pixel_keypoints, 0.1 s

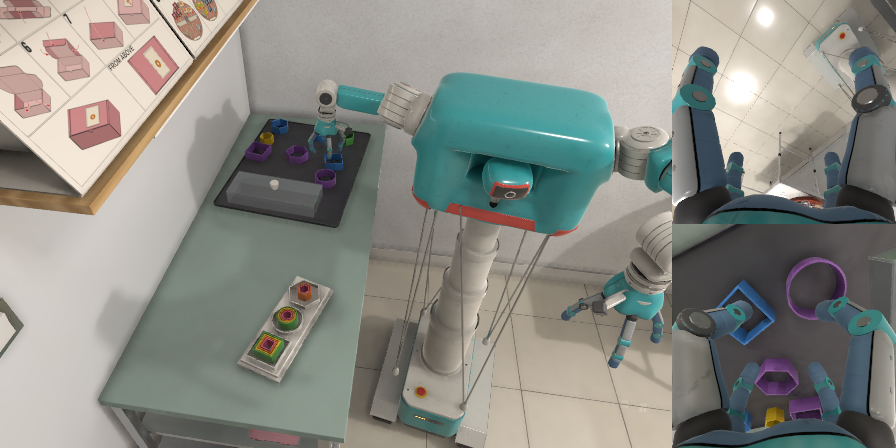R -31 -262 1659, -1 73 69, -99 11 -13, 74, tips 0 -44 123, 44 0 123, 0 44 123, -44 0 123. L 484 180 835, -1 72 70, -95 -22 22, 126, tips 0 73 123, 73 0 123, 0 -73 123, -73 0 123. Base. Camera 1929, 1 -72 -69

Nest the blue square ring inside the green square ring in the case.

R495339523509381521481383523t500500500m500500500r500500500 L802587500 B500500500
